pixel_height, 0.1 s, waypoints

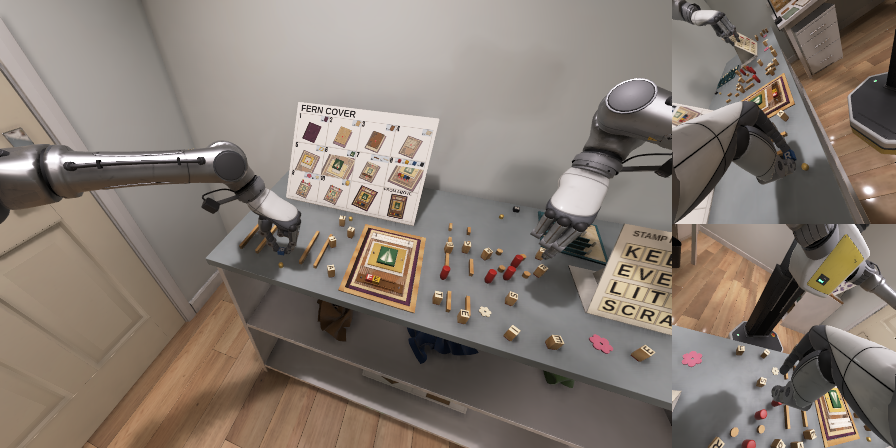R 418 382 360, 0 100 0, -70 0 -71, 10, tips 16 32 134, 16 70 135, 7 47 81, -11 44 71. L -129 467 441, -8 100 1, -98 -8 16, 4, tips 16 -36 134, 17 -63 135, 7 -48 68, -11 -46 61. Base. Head -1 41. Camera 533, 0 66 75, 100 0 0

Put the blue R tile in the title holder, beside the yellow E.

R551247152500500500499t500500500i500499500m500499500r500500500 L299250066501465501496t501488497i501512497m500500500r500500500 B500500500 E503500
